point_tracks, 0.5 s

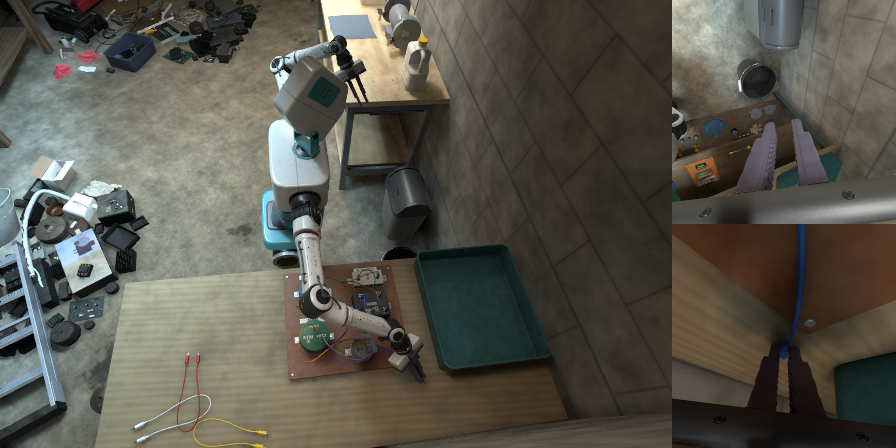R 308 560 1311, 45 79 43, 68 -61 41, 11. L 122 -553 1615, 44 70 57, 89 -43 -16, 20. Base. Camera 1411, 6 -51 -86
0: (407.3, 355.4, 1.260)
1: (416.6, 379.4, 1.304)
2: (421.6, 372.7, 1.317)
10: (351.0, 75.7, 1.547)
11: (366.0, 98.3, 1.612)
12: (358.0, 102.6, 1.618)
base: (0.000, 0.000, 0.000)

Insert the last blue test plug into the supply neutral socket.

0: (409.4, 353.6, 1.234)
1: (419.7, 377.0, 1.281)
2: (422.9, 372.6, 1.289)
